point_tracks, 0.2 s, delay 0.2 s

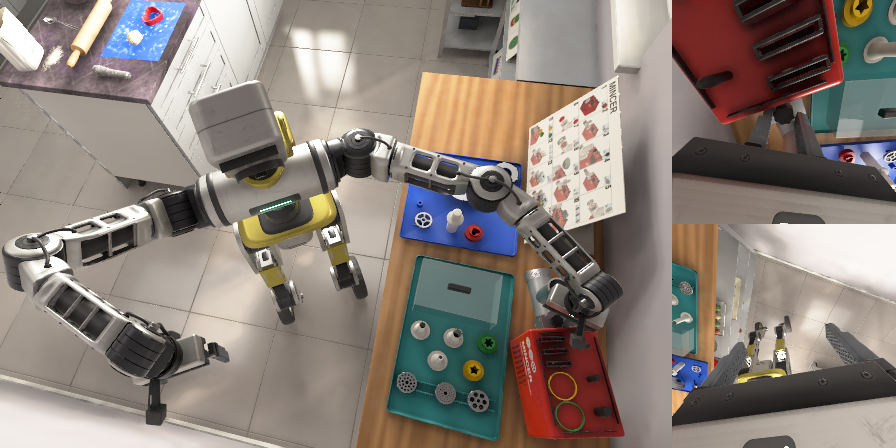R -266 267 805, 9 42 90, -95 32 -5, 110. L 523 222 1016, 9 44 89, -84 -45 30, 31. Base. Camera 2076, -9 -42 -90
0: (163.3, 357.4, 0.697)
1: (225.7, 354.5, 0.809)
2: (158.4, 377.9, 0.802)
10: (578.6, 303.6, 0.908)
11: (546.7, 311.9, 1.023)
12: (568.2, 323.0, 1.008)
base: (0.000, 0.000, 0.000)

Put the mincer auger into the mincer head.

0: (163.3, 357.4, 0.697)
1: (225.7, 354.6, 0.809)
2: (158.4, 377.9, 0.802)
10: (582.0, 292.4, 0.867)
11: (548.3, 302.5, 0.982)
12: (570.8, 313.9, 0.966)
